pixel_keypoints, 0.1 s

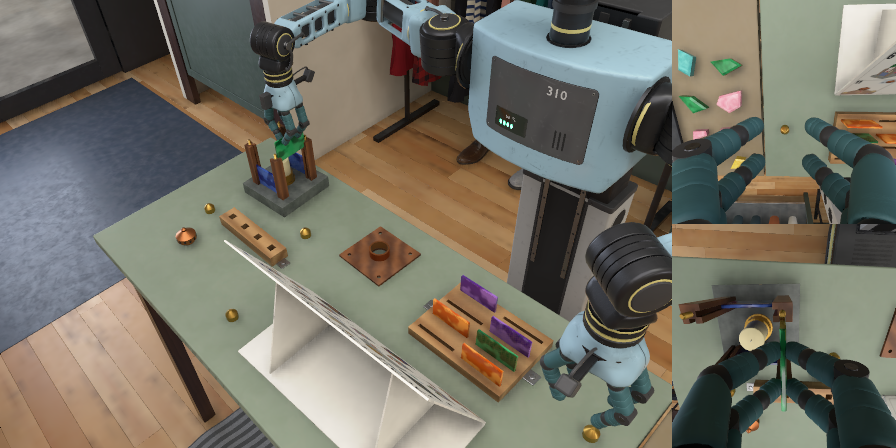R -105 -199 1289, 9 73 67, 70 43 -57, 0, tips 19 -8 130, 19 7 131, -19 7 130, -19 -8 130. L 301 204 690, 10 73 67, -67 -45 59, 34, tips 19 25 131, 19 -25 131, -19 -25 131, -19 25 131. Base. Camera 895, -10 -73 -67

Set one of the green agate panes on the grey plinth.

R448320523452387521458391521t500515493i500476486m500478488r500523487 L771662500t500500500i500500500m500500500r500501500 B500500500
